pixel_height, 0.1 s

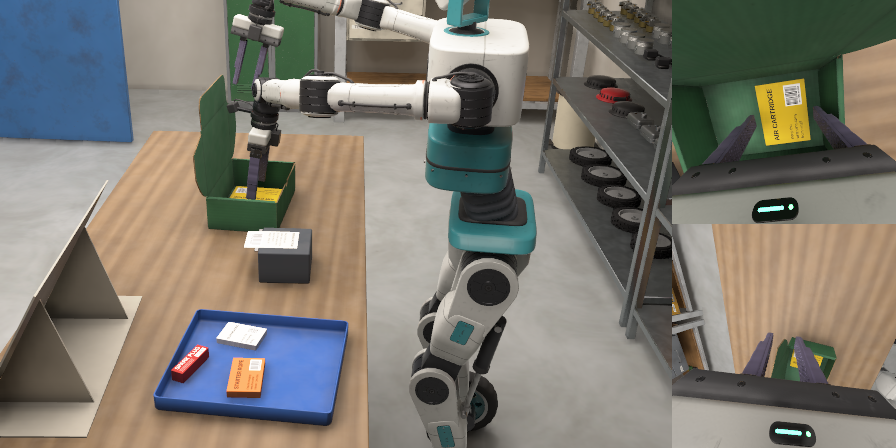R -234 604 2042, -25 97 -7, 96 24 -12, 40. L -193 819 1843, -14 99 2, 12 0 99, 107. Base. Camera 868, 1 45 89, 100 -2 0

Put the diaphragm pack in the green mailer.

R244081264 L255170093500498500500 B500500500
